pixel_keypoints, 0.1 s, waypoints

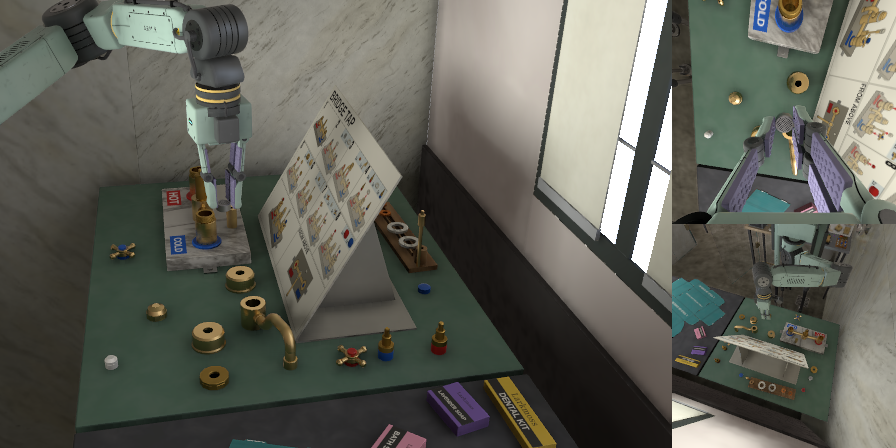R -172 -46 1179, -3 89 46, 91 -17 37, 20. Base. Camera 1456, 2 -89 -46

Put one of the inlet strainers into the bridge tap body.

R382342499375457500397451499 B572509500
